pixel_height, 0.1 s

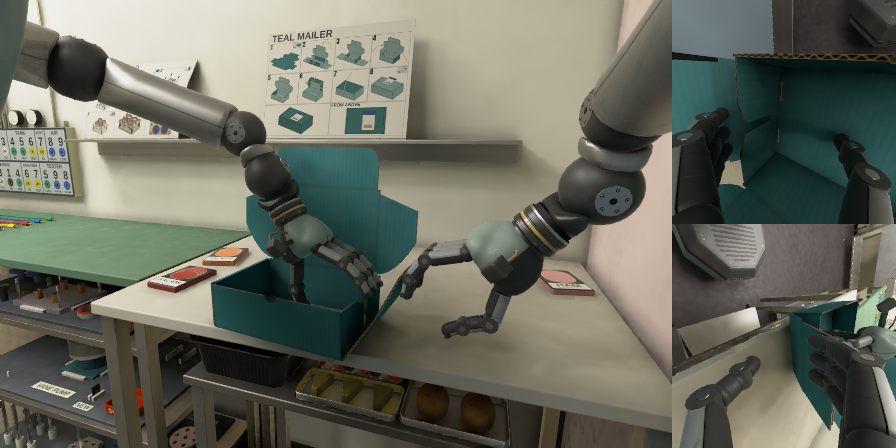R 130 217 489, -64 70 32, -63 -71 32, 57, tips 0 -37 145, 23 35 147, 0 38 147, -23 35 146. L 0 258 606, 48 84 -24, -75 54 38, 120, tips 0 68 146, 23 -69 146, 0 -70 146, -23 -69 147. Base. Camera 315, 0 21 98, 100 0 0

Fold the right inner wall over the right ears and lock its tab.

R419295108500500500502t500499500i500501500m500501500r500501500 L333298056495500491506t500507498i500500500m500500500r500500500 B500500500
